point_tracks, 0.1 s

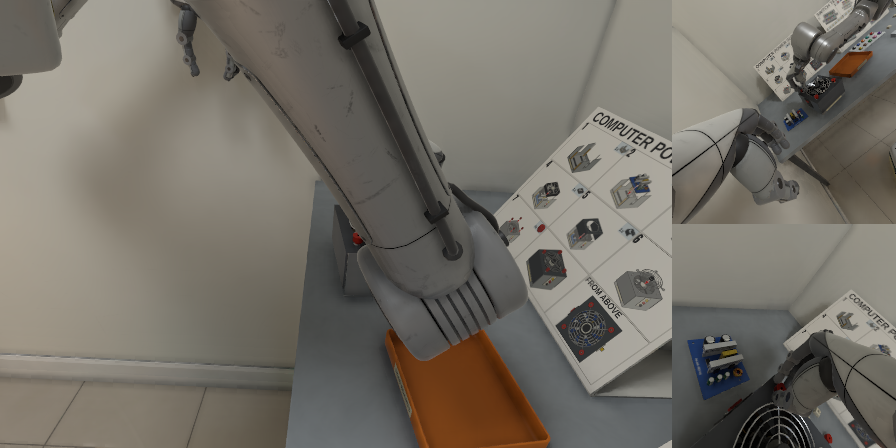R 125 -44 744, -2 86 52, 87 -23 42, 10, tips 16 37 134, 25 62 135, 6 63 135, -11 43 68. L -235 -290 799, -6 86 50, -99 -10 5, 49, tips 13 -18 134, 25 -84 135, 6 -84 135, -11 -84 131. Base. Camera 438, 7 -86 -50
0: (414.2, 132.0, 0.682)
1: (399.2, 199.9, 0.738)
2: (412.9, 196.4, 0.750)
3: (0.016, 0.037, 0.134)
4: (0.025, 0.062, 0.135)
5: (0.006, 0.063, 0.135)
6: (-0.011, 0.043, 0.068)
10: (204.5, -2.7, 0.739)
11: (192.4, 67.7, 0.801)
12: (228.3, 70.7, 0.798)
13: (0.013, -0.018, 0.134)
14: (0.025, -0.084, 0.135)
15: (0.006, -0.084, 0.135)
16: (-0.011, -0.084, 0.131)
base: (0.000, 0.000, 0.000)

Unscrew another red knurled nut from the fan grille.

0: (417.0, 132.7, 0.679)
1: (404.6, 200.4, 0.737)
2: (409.8, 196.1, 0.751)
3: (0.017, 0.047, 0.132)
4: (0.025, 0.060, 0.134)
5: (0.006, 0.060, 0.134)
6: (-0.011, 0.043, 0.066)
10: (204.8, -2.8, 0.739)
11: (192.5, 67.6, 0.801)
12: (228.5, 70.7, 0.797)
15: (0.007, -0.084, 0.135)
